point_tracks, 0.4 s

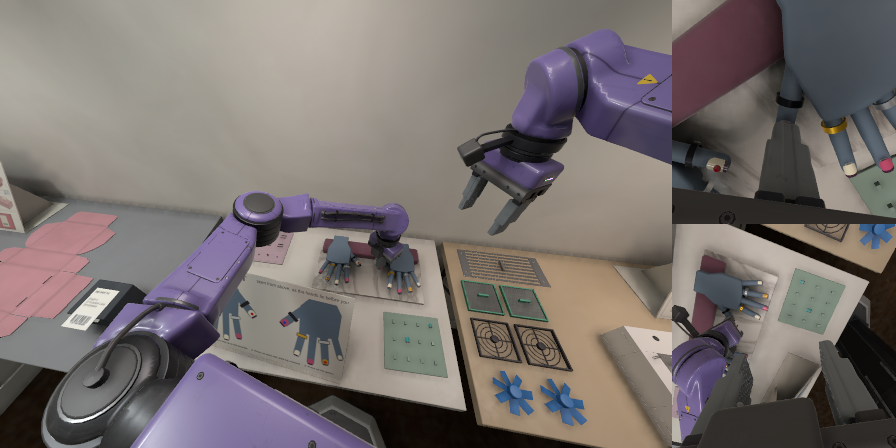R 266 -18 407, 0 69 72, 37 67 -64, 60. L 148 130 742, 0 69 73, 63 57 -53, 0. Base. Camera 707, 0 -69 -73
0: (520.7, 152.7, 0.321)
1: (464.9, 199.9, 0.433)
2: (499.7, 228.4, 0.382)
10: (385.6, 239.2, 0.655)
11: (381.8, 264.2, 0.737)
12: (377.3, 260.2, 0.748)
base: (0.000, 0.000, 0.000)

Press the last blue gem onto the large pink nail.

10: (385.2, 240.8, 0.661)
11: (381.4, 265.5, 0.743)
12: (377.0, 261.5, 0.753)
